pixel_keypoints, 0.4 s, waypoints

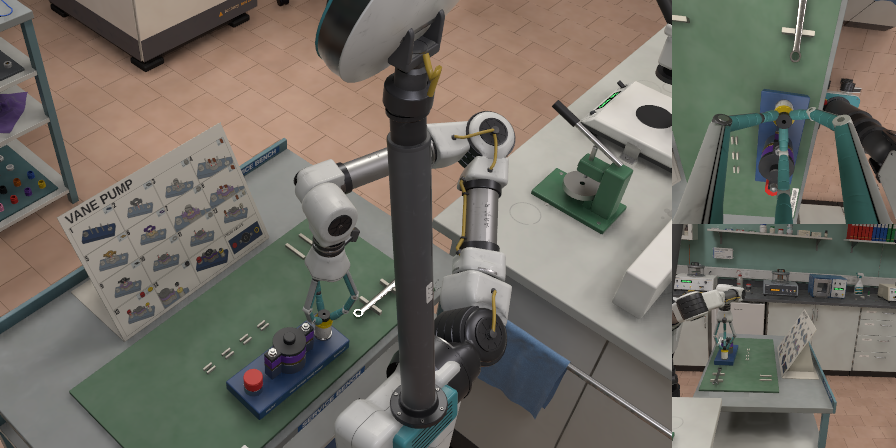R -24 182 1594, -5 70 72, 40 67 -63, 18, tips 0 -15 199, 13 8 199, -14 7 199. Camera 1375, 5 -70 -72

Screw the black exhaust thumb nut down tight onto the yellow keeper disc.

R490575500491627497484638503t500514496i482494494m517488493
